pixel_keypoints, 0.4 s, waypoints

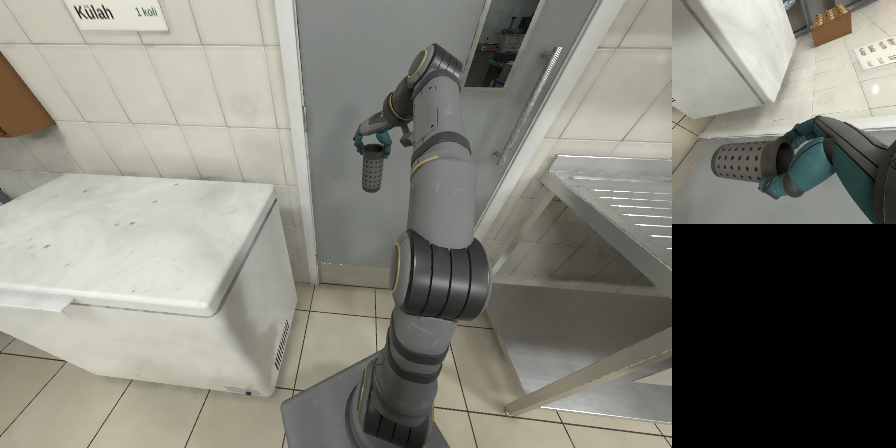R 92 -176 559, 20 43 88, -89 -30 35, 45, tips 13 10 105, 18 68 105, 4 67 105. Base. Camera 1315, 0 -75 -66

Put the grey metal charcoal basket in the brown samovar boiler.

R536284425549363443528358436t501520497i499486498m500491498 B500500500
